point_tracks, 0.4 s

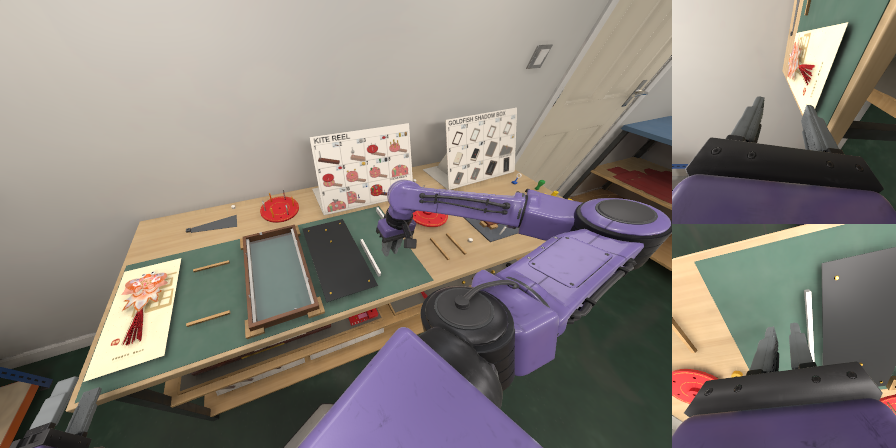R 167 79 697, 0 71 71, -95 23 -23, 20. L -509 332 443, -33 -58 75, 4 78 62, 54. Base. Head -43 45. Camera 622, 0 -71 -71
0: (396.4, 221.0, 0.612)
1: (394.5, 246.8, 0.702)
2: (383.1, 250.1, 0.693)
10: (37.2, 477.5, 0.353)
11: (90.9, 396.5, 0.466)
12: (62.5, 384.6, 0.420)
base: (0.000, 0.000, 0.000)
head: (-0.751, 0.786)

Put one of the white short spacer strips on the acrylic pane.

0: (380.4, 228.5, 0.618)
1: (380.6, 253.2, 0.707)
2: (369.1, 256.5, 0.698)
10: (37.4, 477.0, 0.354)
11: (91.0, 396.3, 0.466)
12: (62.7, 384.4, 0.420)
head: (-0.750, 0.786)
